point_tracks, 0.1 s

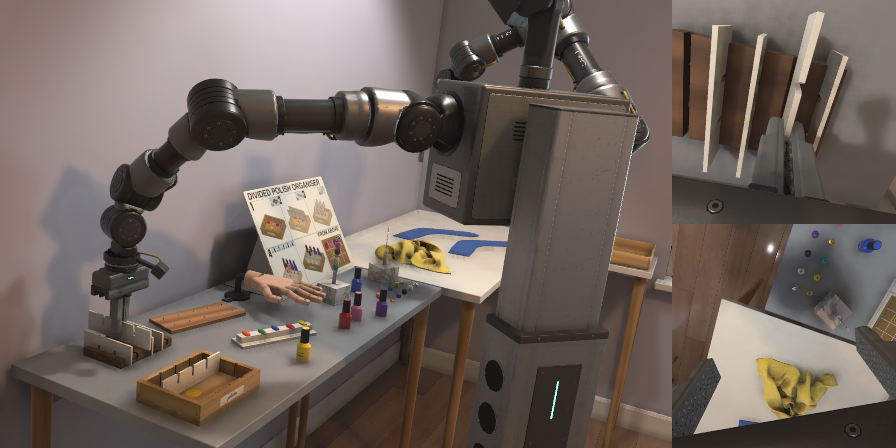R 293 -177 1953, -10 97 22, -99 -8 -12, 110. L -435 204 1423, -11 97 22, -46 15 -87, 3. Base. Camera 628, 10 -97 -23
0: (447.5, 114.8, 1.926)
1: (464.3, 160.7, 1.961)
2: (418.4, 156.5, 1.945)
10: (120.5, 267.4, 1.396)
11: (113.6, 326.2, 1.413)
12: (122.1, 322.9, 1.433)
base: (0.000, 0.000, 0.000)

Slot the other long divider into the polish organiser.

0: (447.8, 114.8, 1.926)
1: (464.5, 160.7, 1.961)
2: (418.7, 156.4, 1.945)
10: (124.4, 250.2, 1.383)
11: (118.0, 309.5, 1.401)
12: (126.2, 307.1, 1.418)
